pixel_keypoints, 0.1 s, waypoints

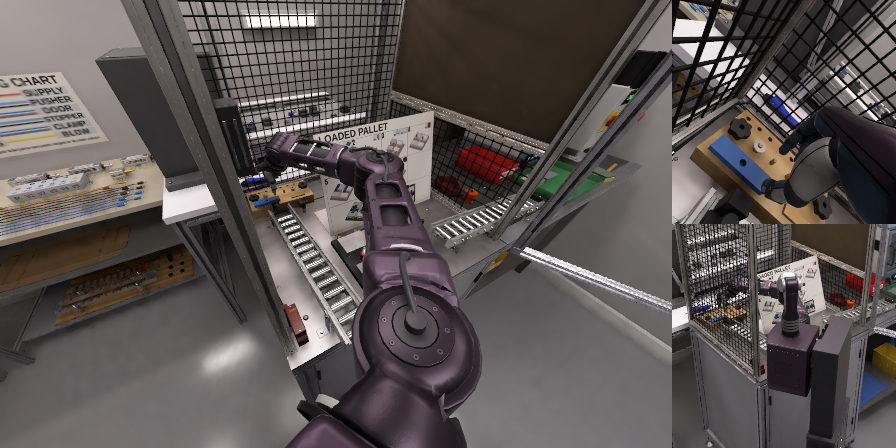R -211 -123 726, -8 68 73, -54 -65 54, 19, tips 13 17 104, 13 61 105, 5 36 62, -9 34 55, -18 33 50. Base. Head -60 43. Camera 515, 0 -73 -68

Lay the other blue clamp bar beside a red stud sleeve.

R425398521431453509428446505t499501500i500500500m500500500r500500500l500500499 B500500500 E502500
